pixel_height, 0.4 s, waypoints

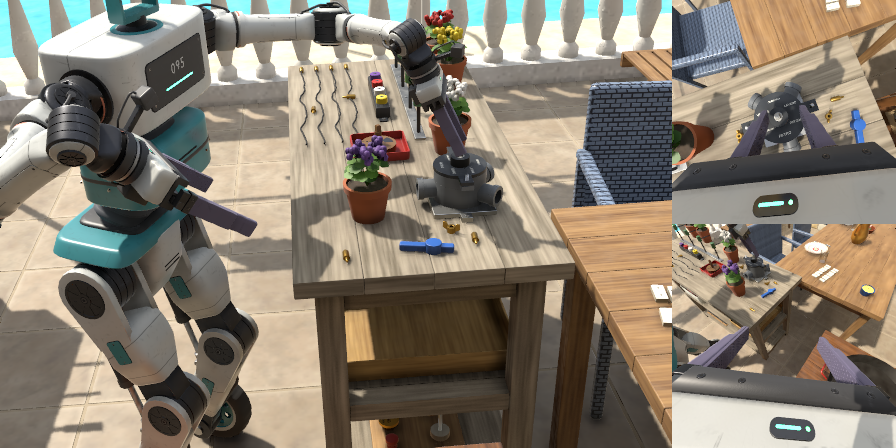R -194 590 1071, 59 66 46, 55 9 -83, 128. L 227 782 1645, 42 90 -6, -14 0 -99, 58. Base. Camera 932, -3 51 86, 100 5 0

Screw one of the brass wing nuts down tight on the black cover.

R223203343 L455156147500530500482 B500500500
